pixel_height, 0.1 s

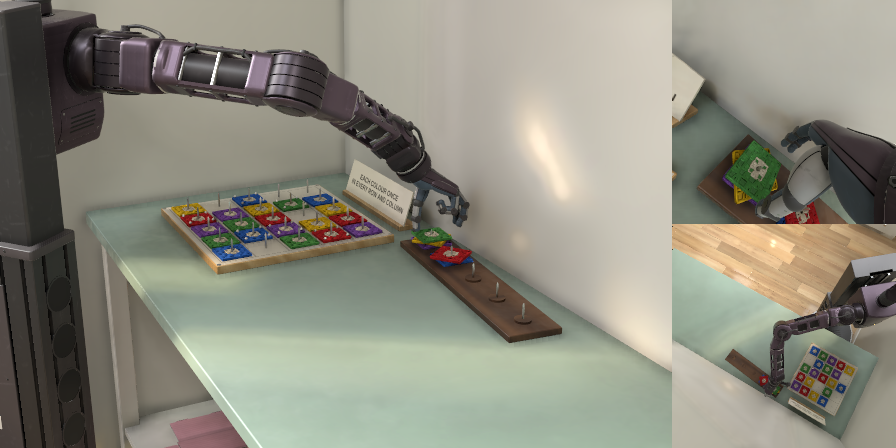R 176 656 1807, 1 100 0, 94 -1 34, 69, tips 12 -1 104, 20 80 105, 5 80 105, -8 34 55, -17 33 50. Base. Camera 717, 0 34 94, 100 1 0

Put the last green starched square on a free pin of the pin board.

R436229047500501500501t500499500i500500500m500501500l500500500
